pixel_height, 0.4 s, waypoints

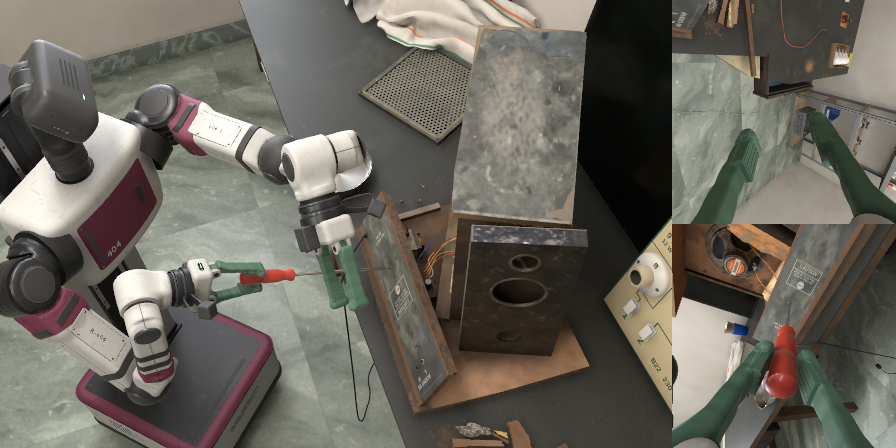R -235 1154 718, 86 38 34, -30 92 -27, 21. L -60 989 573, 23 64 -73, 50 -72 -48, 48. Camera 1349, -6 81 58, 100 8 0

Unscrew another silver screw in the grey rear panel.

R259277192412457468479 L350297358500500501500
